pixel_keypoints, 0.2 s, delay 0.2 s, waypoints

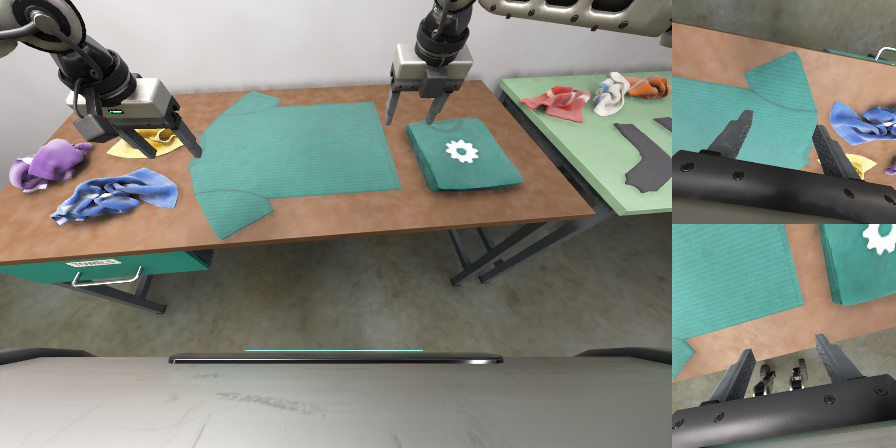R 149 -216 452, -1 37 93, 100 -3 3, 74. L -301 -135 411, -1 37 93, -100 3 -3, 74. Base. Head 0 58. Camera 1340, 0 -53 -85

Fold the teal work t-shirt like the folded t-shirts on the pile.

R579339803548387747575385747 L328417747350454697381451698 E500500
